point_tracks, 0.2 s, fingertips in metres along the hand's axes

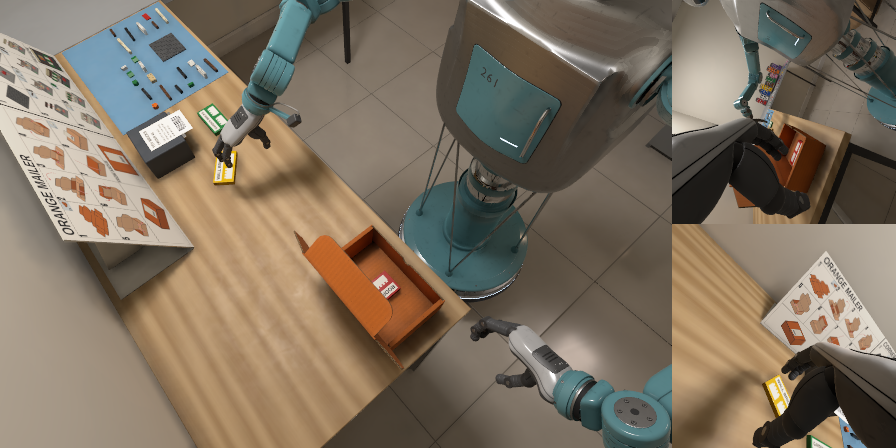R -206 -164 980, 1 36 93, -89 43 -15, 81, tips 15 -2 124, 21 95 126, 4 95 126. L 259 219 702, -36 36 86, 37 90 -23, 60, tips 15 -9 124, 21 -84 126, 4 -85 125. Base. Camera 892, -6 -44 -89
0: (233.9, 122.0, 0.868)
1: (266.1, 143.2, 0.988)
2: (225.8, 161.1, 0.972)
3 thumb: (0.015, -0.002, 0.124)
4 index: (0.021, 0.095, 0.126)
5 middle: (0.004, 0.095, 0.126)
10: (549.1, 346.8, 0.599)
11: (502.4, 378.8, 0.692)
12: (480.7, 331.9, 0.711)
13 thumb: (0.015, -0.009, 0.124)
14 index: (0.021, -0.084, 0.126)
15 middle: (0.004, -0.085, 0.125)
base: (0.000, 0.000, 0.000)

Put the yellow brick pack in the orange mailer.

0: (220.7, 119.9, 0.875)
1: (255.9, 143.1, 0.992)
2: (213.7, 155.7, 0.983)
10: (549.1, 346.9, 0.599)
11: (502.5, 378.9, 0.692)
12: (480.7, 331.9, 0.711)
13 thumb: (0.015, -0.010, 0.124)
15 middle: (0.004, -0.084, 0.125)
